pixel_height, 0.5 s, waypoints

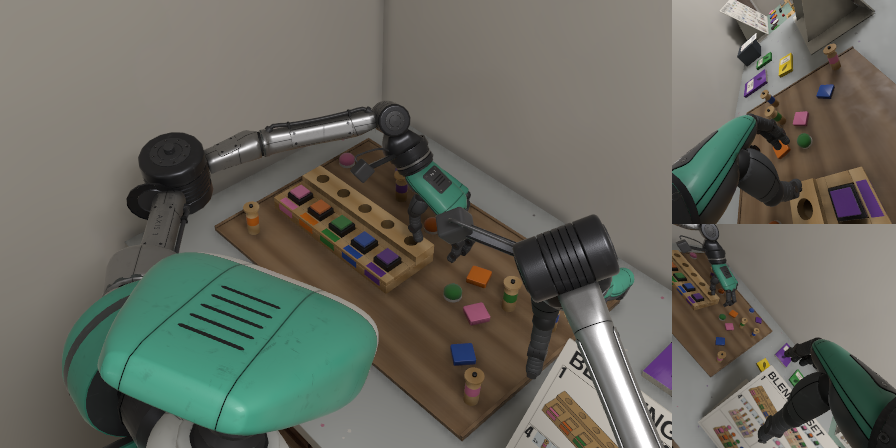R 209 649 542, 1 100 -1, 52 0 85, 96, tips 15 -12 123, 21 106 124, 4 106 125, -13 107 122, -28 104 102. L 142 926 949, 0 100 0, -80 0 59, 51, tips 15 -14 124, 23 -80 125, 6 -80 125, -10 -39 63, -22 -40 56. Base. Camera 1009, -1 68 73, 100 2 0

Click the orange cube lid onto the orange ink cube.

R555325360500500500500 L480259052500480501500t500500500i500500500m500501500r500500502l501500502 B500500500
